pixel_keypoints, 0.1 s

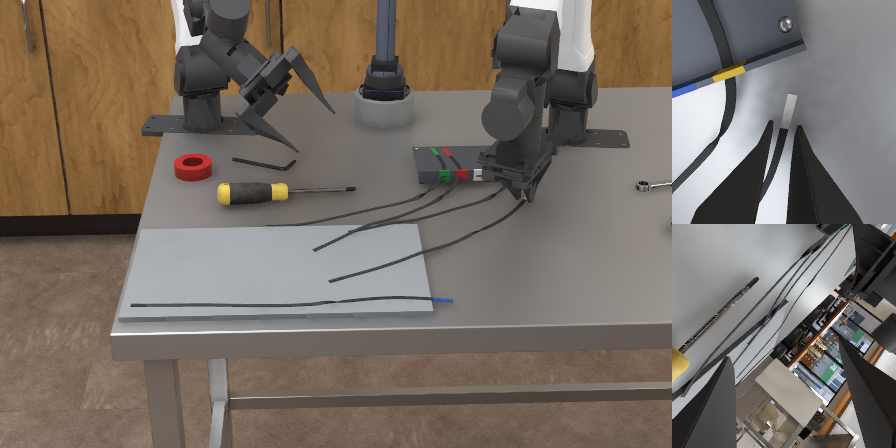R -37 -143 1651, 71 67 -24, 69 -73 0, 75. L 275 -45 1627, 0 87 49, 87 24 -44, 17. Camera 754, -1 -88 -48

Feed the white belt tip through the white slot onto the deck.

R418278500 L694340500697456501679451498
